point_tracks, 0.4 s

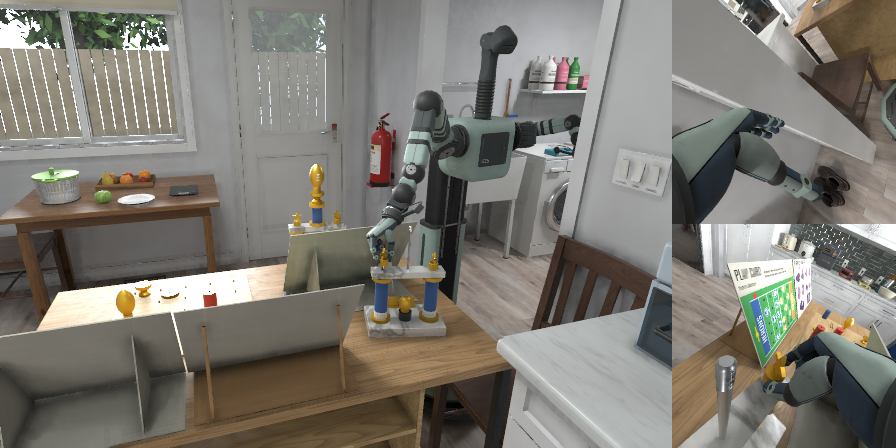R 130 96 1204, 12 99 -11, -95 8 -30, 11, tips 13 22 104, 13 54 106, 5 38 53, -8 36 47. L 995 -165 1802, 1 94 34, 21 -34 92, 81, tips 13 10 103, 18 -89 104, 3 -90 105, -11 -90 102. Base. Camera 1507, 1 -94 -34
0: (376.2, 215.2, 1.218)
1: (387.1, 257.2, 1.209)
2: (376.7, 258.4, 1.199)
3: (0.013, 0.022, 0.104)
4: (0.013, 0.054, 0.106)
5: (0.005, 0.038, 0.053)
6: (-0.008, 0.036, 0.047)
10: (580.3, 154.6, 1.761)
11: (571.3, 180.4, 1.848)
12: (578.5, 186.5, 1.756)
13: (0.013, 0.010, 0.103)
14: (0.018, -0.089, 0.104)
15: (0.003, -0.090, 0.105)
16: (-0.011, -0.090, 0.102)
base: (0.000, 0.000, 0.000)

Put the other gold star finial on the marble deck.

0: (375.8, 218.5, 1.223)
1: (384.6, 260.6, 1.211)
2: (378.0, 261.3, 1.205)
3: (0.013, 0.034, 0.101)
4: (0.015, 0.042, 0.102)
10: (580.3, 154.7, 1.761)
11: (571.3, 180.4, 1.848)
12: (578.5, 186.5, 1.756)
